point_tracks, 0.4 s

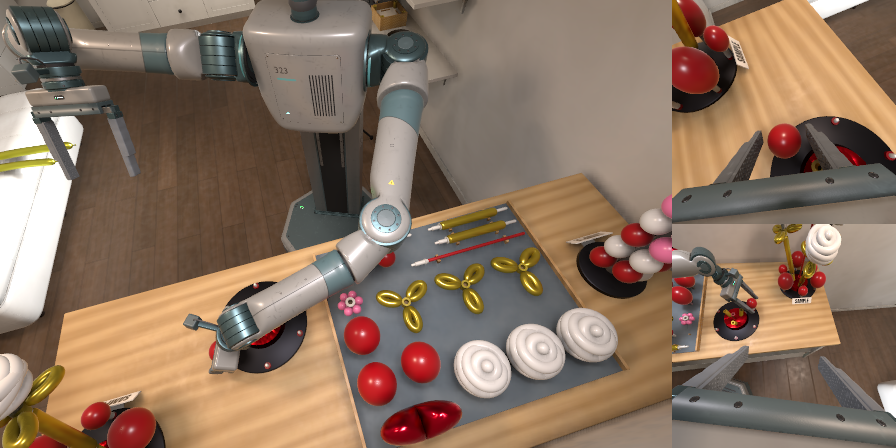R -502 -113 674, 6 88 48, -100 5 4, 128. L -295 319 787, -44 50 75, 0 -83 55, 78. Base. Camera 882, -6 -52 -85
0: (75.7, 112.1, 0.617)
1: (134.7, 168.7, 0.671)
2: (68.2, 172.3, 0.678)
10: (226.3, 340.0, 0.697)
11: (221.3, 330.4, 0.814)
12: (213.3, 371.8, 0.760)
base: (0.000, 0.000, 0.000)

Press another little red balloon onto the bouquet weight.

0: (75.8, 112.6, 0.617)
1: (134.8, 169.1, 0.671)
2: (68.3, 172.7, 0.678)
10: (230.7, 336.5, 0.677)
11: (225.0, 327.0, 0.793)
12: (216.9, 369.3, 0.740)
